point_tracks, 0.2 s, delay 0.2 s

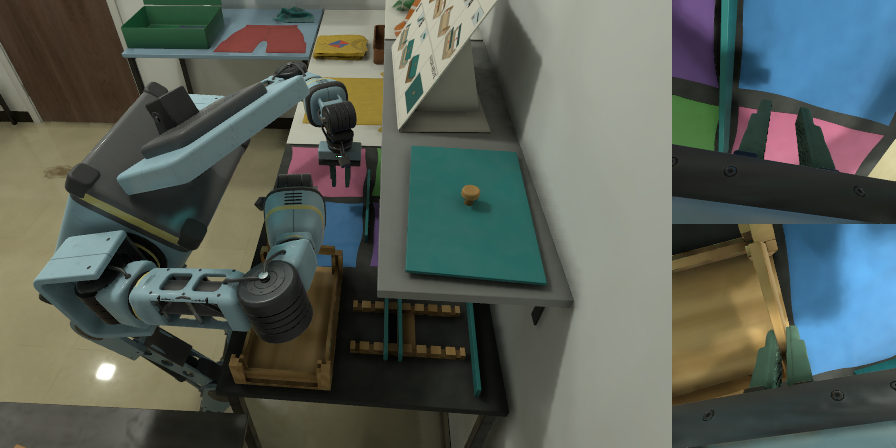R -87 55 1109, -1 59 80, 9 -80 59, 7. L 13 -118 1285, 3 71 70, -100 -5 8, 26. Base. Camera 910, -3 -72 -70
0: (296.6, 215.7, 1.013)
1: (298.4, 250.4, 1.101)
2: (300.0, 241.2, 1.117)
10: (338.9, 145.4, 1.201)
11: (331.6, 180.6, 1.287)
12: (347.9, 181.3, 1.283)
base: (0.000, 0.000, 0.000)

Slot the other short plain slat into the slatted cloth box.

0: (295.2, 216.3, 1.015)
1: (298.7, 249.9, 1.105)
2: (299.8, 243.0, 1.117)
10: (339.0, 145.5, 1.201)
11: (331.7, 180.7, 1.287)
12: (348.0, 181.3, 1.283)
